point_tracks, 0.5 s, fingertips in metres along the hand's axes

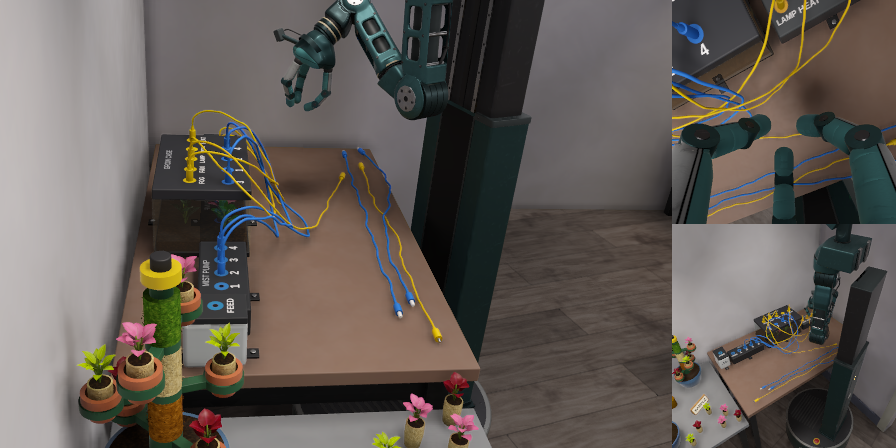R -83 -278 1647, -33 83 44, 71 -9 69, 28, tips 0 -22 153, 19 11 152, -19 11 152. Base. Camera 1529, 8 -89 -45
0: (315.0, 49.7, 1.594)
1: (290.2, 99.4, 1.630)
2: (306.0, 100.1, 1.663)
3 thumb: (0.000, -0.022, 0.153)
4 index: (0.019, 0.011, 0.152)
5 middle: (-0.019, 0.011, 0.152)
base: (0.000, 0.000, 0.000)

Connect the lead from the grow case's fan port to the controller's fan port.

0: (339.7, 90.3, 1.653)
1: (316.5, 129.5, 1.729)
2: (332.9, 125.8, 1.755)
5 middle: (-0.020, 0.011, 0.152)
